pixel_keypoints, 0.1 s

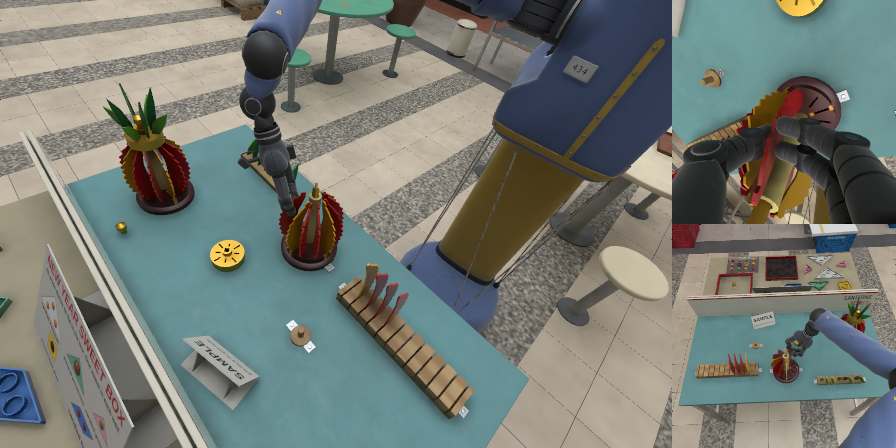R -120 -49 856, 19 82 55, -15 -53 84, 0, tips 0 -20 177, 15 0 170, -15 0 170. Base. Camera 813, 13 -64 -76

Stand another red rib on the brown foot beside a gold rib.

R440411508t500509497i500493496m500493496 B500500500
